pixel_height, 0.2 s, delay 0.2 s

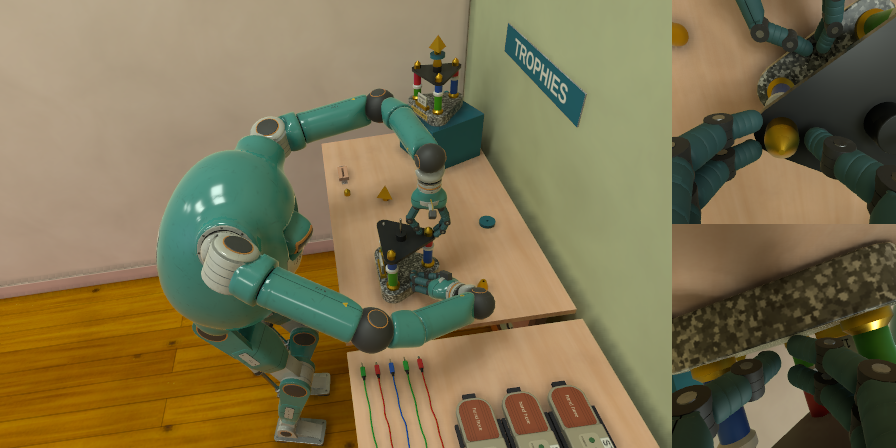R 117 997 868, -50 40 77, -86 -26 -44, 4, tips 0 -11 146, 12 10 146, -12 10 147. L 150 881 931, -1 100 0, -100 -1 8, 28, tips 0 23 146, 12 -22 147, -12 -23 147. Base. Camera 1056, -8 66 74, 99 11 0

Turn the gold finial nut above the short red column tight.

R418277053499500499498t500500500i500495500m500500499 L428229175500398500500t500500500i500501500m500501500 B500500500
